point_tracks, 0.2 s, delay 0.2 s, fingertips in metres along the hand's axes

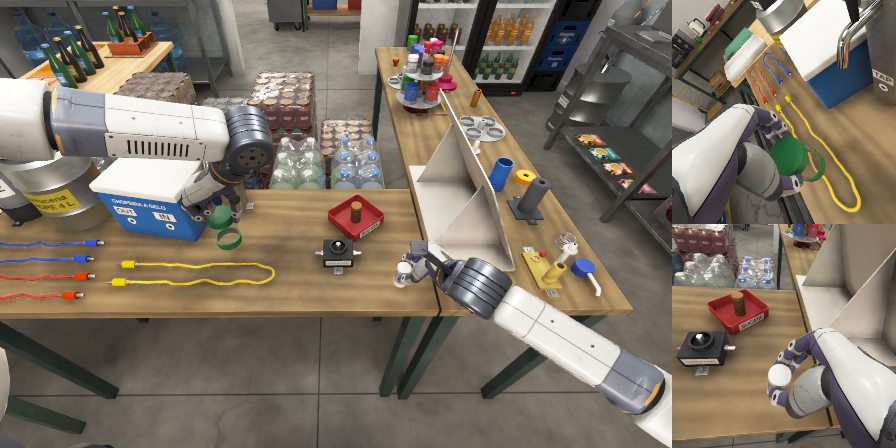R 151 104 684, -46 45 76, 37 -68 63, 22, tips 15 28 124, 24 65 126, 7 65 125, -10 40 60, -21 40 54. L -233 -16 627, 0 67 74, 99 10 -9, 46, tips 15 -15 124, 24 -76 125, 6 -76 125, -10 -43 56, -22 -42 51. Base. Head 10 48. Camera 661, 0 -68 -74
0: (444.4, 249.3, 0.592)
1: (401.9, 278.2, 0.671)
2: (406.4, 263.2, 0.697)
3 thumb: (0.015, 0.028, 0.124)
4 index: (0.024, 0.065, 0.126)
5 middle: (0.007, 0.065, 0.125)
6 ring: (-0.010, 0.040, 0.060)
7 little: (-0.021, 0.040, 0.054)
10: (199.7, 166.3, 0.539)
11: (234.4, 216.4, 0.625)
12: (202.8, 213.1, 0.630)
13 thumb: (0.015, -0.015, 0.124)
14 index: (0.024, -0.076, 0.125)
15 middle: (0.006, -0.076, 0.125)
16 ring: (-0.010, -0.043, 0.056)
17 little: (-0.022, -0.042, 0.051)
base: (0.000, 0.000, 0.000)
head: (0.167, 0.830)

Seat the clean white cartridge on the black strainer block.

0: (415.1, 224.2, 0.597)
1: (377.3, 253.4, 0.680)
2: (380.8, 244.3, 0.697)
3 thumb: (0.018, 0.055, 0.114)
4 index: (0.022, 0.050, 0.121)
5 middle: (0.005, 0.052, 0.120)
6 ring: (-0.010, 0.041, 0.057)
7 little: (-0.021, 0.041, 0.052)
10: (199.6, 166.3, 0.539)
11: (230.7, 216.0, 0.625)
12: (206.3, 213.5, 0.630)
13 thumb: (0.017, -0.029, 0.122)
14 index: (0.022, -0.069, 0.124)
15 middle: (0.007, -0.069, 0.123)
17 little: (-0.021, -0.041, 0.052)
